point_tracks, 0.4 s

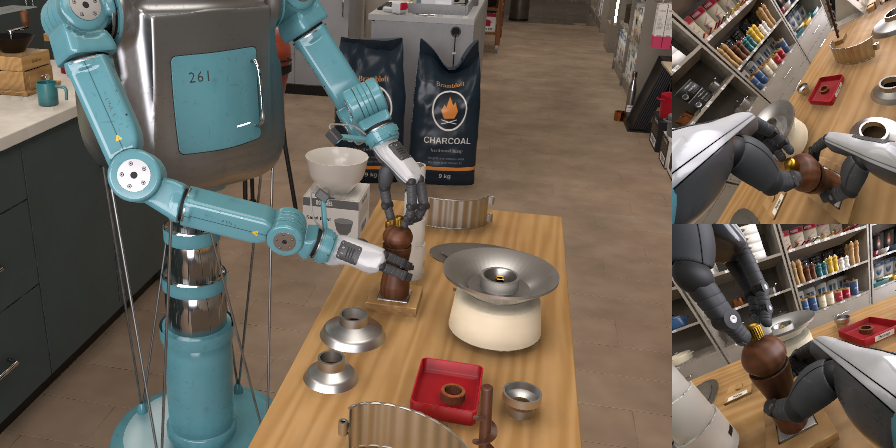R 113 76 1473, 64 25 72, 67 28 -69, 38, tips 15 20 125, 21 72 125, 4 74 125. L 117 -14 1436, -2 93 37, -75 -26 61, 25, tips 15 -27 124, 24 -67 126, 6 -67 125. Base. Camera 1490, 2 -92 -38
0: (354.9, 249.3, 1.386)
1: (383.8, 258.8, 1.492)
2: (405.9, 268.4, 1.453)
3: (0.015, 0.020, 0.125)
4: (0.021, 0.072, 0.125)
5: (0.004, 0.074, 0.125)
10: (402.1, 152.4, 1.391)
11: (388.8, 212.1, 1.449)
12: (408.3, 218.4, 1.422)
13: (0.015, -0.027, 0.124)
14: (0.024, -0.067, 0.126)
15: (0.006, -0.067, 0.125)
base: (0.000, 0.000, 0.000)

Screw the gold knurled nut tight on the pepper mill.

0: (354.9, 249.3, 1.386)
1: (386.6, 260.0, 1.487)
2: (403.0, 267.2, 1.458)
3: (0.016, 0.040, 0.120)
4: (0.021, 0.061, 0.123)
5: (0.004, 0.066, 0.123)
10: (401.7, 152.9, 1.389)
11: (386.3, 215.6, 1.433)
12: (410.3, 215.5, 1.437)
13: (0.015, -0.027, 0.125)
